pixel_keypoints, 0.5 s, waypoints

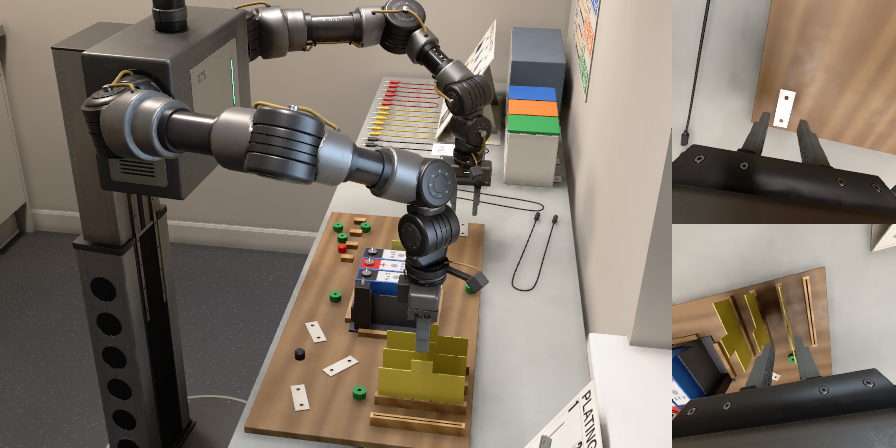R 146 191 1429, 1 88 48, -18 48 -86, 28. L 304 -36 2028, 0 88 47, -99 -7 14, 39. Base. Camera 1009, -1 -88 -48

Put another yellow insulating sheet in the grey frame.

R588614512586689511583715511 L630407500 B500500500
